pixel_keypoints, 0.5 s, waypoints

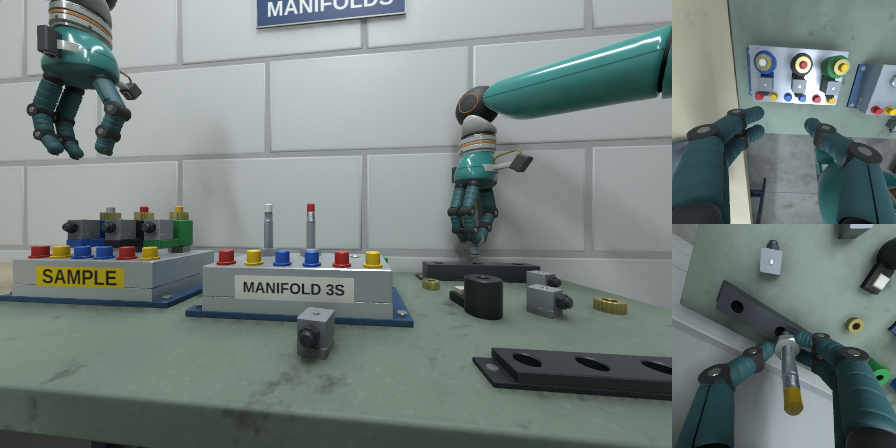R 261 19 418, -1 100 0, -88 -1 -48, 21, tips 0 -19 145, 12 19 146, -12 19 146. L -357 -113 318, 1 100 1, 99 -1 -10, 44, tips 0 32 146, 12 -30 147, -12 -30 147. Base. Head 6 0. Camera 105, 0 -100 0

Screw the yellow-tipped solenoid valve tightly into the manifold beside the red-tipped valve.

R594389399592495407594495388t500511496i500493498m500492497 L248254499270379499228382500t500500500i500500500m500500500 B500500500 E500500
